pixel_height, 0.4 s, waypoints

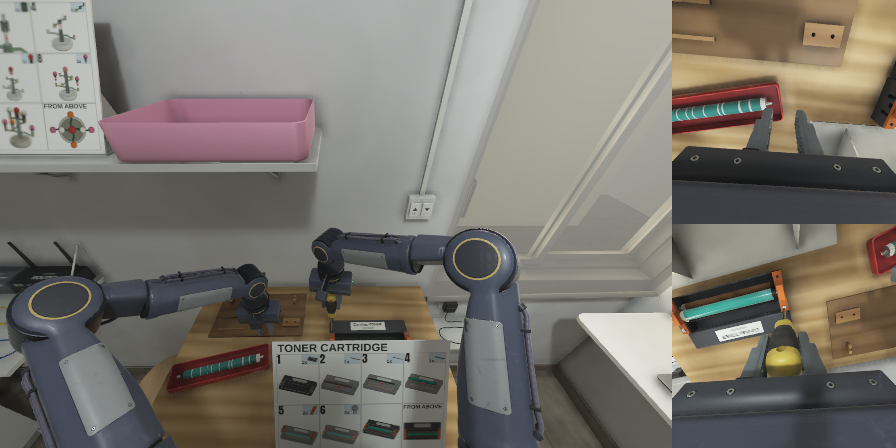R -13 603 432, 0 100 0, -99 0 14, 32. L -214 694 402, 0 100 0, 100 0 1, 26. Base. Camera 822, 0 59 81, 100 0 0

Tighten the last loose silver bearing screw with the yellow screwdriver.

R330304210500540500468 L265329128 B500500500
